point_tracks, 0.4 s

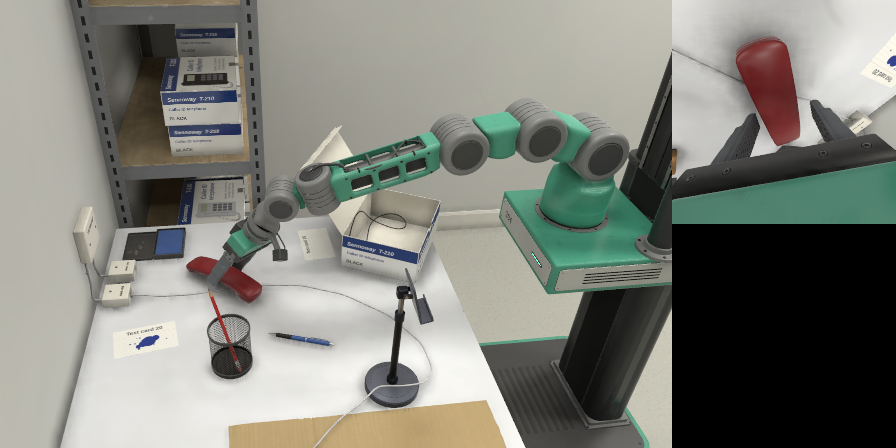R -249 109 1384, -54 61 57, -52 29 -80, 74. Camera 936, 3 -82 -58
0: (249.6, 239.3, 1.316)
1: (238.5, 263.9, 1.422)
2: (211.1, 278.6, 1.347)

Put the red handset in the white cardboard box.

0: (250.0, 244.2, 1.323)
1: (238.9, 268.3, 1.430)
2: (211.6, 283.2, 1.354)
